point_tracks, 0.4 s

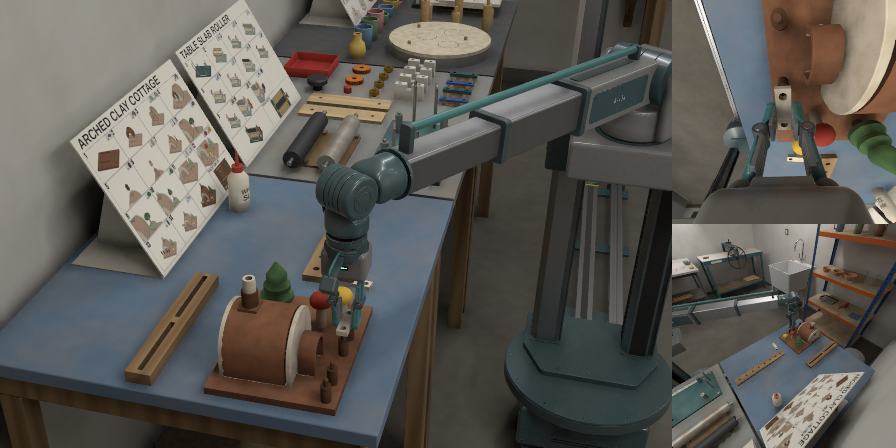R 17 148 1450, 0 86 51, -97 -12 22, 18. Base. Camera 942, 0 -86 -51
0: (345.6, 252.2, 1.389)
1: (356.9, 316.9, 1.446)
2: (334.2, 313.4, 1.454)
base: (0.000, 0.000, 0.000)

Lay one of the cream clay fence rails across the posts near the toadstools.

0: (345.8, 261.2, 1.397)
1: (351.8, 324.4, 1.456)
2: (339.5, 322.5, 1.460)
